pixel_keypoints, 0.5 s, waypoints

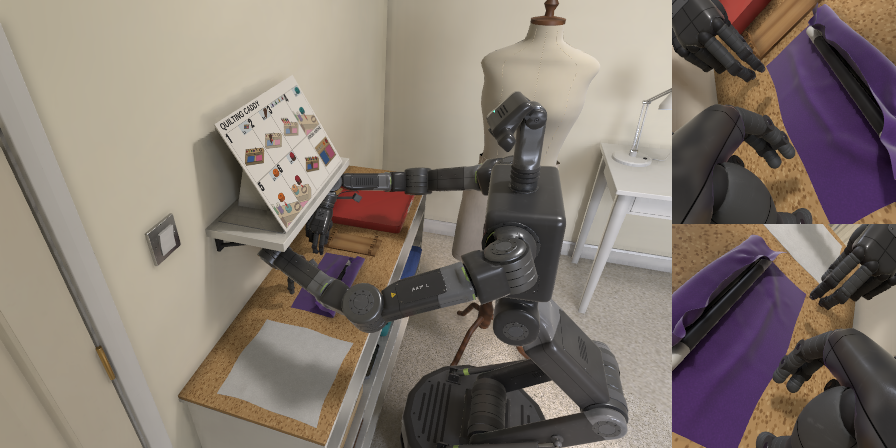R -47 76 1533, -5 82 57, -33 52 -79, 45, tips 15 17 124, 24 77 125, 6 76 125, -10 41 66, -21 39 60. L -122 184 1368, -5 82 57, -33 52 -79, 45, tips 15 -16 124, 24 -77 125, 6 -77 125, -10 -40 66, -21 -39 60. Base. Camera 961, -3 -84 -55

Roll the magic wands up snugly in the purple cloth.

R486505519491539519483556514t500500500i501499500m500500500r500500499l500500499 L457560522457614522465596516t500500500i500500500m500500500r500500500l501500499 B500500500
